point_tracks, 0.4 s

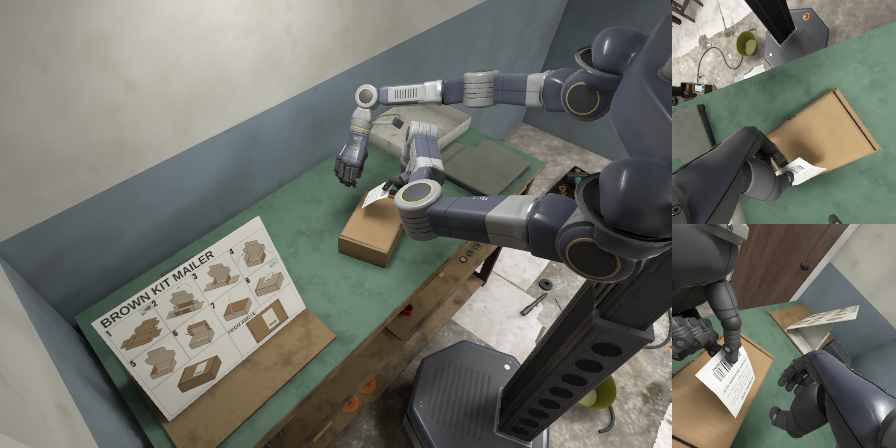R 61 -136 1233, 1 67 74, -42 68 -60, 30, tips 15 25 124, 21 69 125, 4 70 125, -12 70 121, -27 72 109. L 152 -102 1203, -64 18 75, -69 -58 -44, 0, tips 16 -41 123, 17 -53 124, 7 -45 66, -10 -41 59, -22 -40 53. Base. Camera 1840, -1 -67 -74
0: (356.2, 145.7, 1.144)
1: (358.4, 172.9, 1.248)
2: (351.9, 183.0, 1.218)
3: (0.015, 0.025, 0.124)
4: (0.021, 0.069, 0.125)
5: (0.004, 0.070, 0.125)
6: (-0.012, 0.070, 0.121)
7: (-0.027, 0.072, 0.109)
10: (418.6, 177.7, 1.113)
11: (384.3, 186.4, 1.198)
12: (388.6, 190.5, 1.207)
13: (0.016, -0.041, 0.123)
14: (0.017, -0.053, 0.124)
15: (0.007, -0.045, 0.066)
16: (-0.010, -0.041, 0.059)
17: (-0.022, -0.040, 0.053)
base: (0.000, 0.000, 0.000)

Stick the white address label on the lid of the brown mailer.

0: (356.7, 147.0, 1.146)
1: (358.9, 174.0, 1.251)
2: (352.4, 184.1, 1.220)
3: (0.015, 0.024, 0.124)
5: (0.004, 0.069, 0.125)
7: (-0.027, 0.071, 0.109)
10: (417.8, 179.4, 1.117)
11: (383.7, 188.1, 1.202)
12: (387.9, 192.3, 1.211)
13: (0.017, -0.044, 0.122)
14: (0.017, -0.050, 0.124)
17: (-0.021, -0.040, 0.054)
